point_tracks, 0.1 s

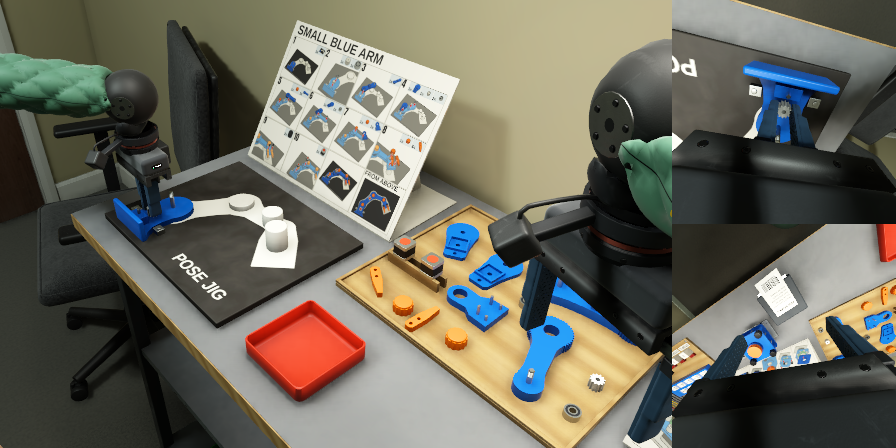R 192 108 477, -1 82 58, -42 -53 74, 110. L -330 -33 1108, -1 81 58, -66 -44 61, 17. Base. Camera 663, 1 -81 -58
0: (627.6, 238.4, 0.408)
1: (651.3, 428.4, 0.429)
2: (529.5, 310.0, 0.525)
10: (138.5, 145.3, 1.038)
11: (145.5, 200.3, 1.119)
12: (155.4, 209.2, 1.097)
base: (0.000, 0.000, 0.000)

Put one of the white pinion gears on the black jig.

10: (139.0, 147.3, 1.040)
11: (148.2, 204.1, 1.116)
12: (153.5, 208.8, 1.104)
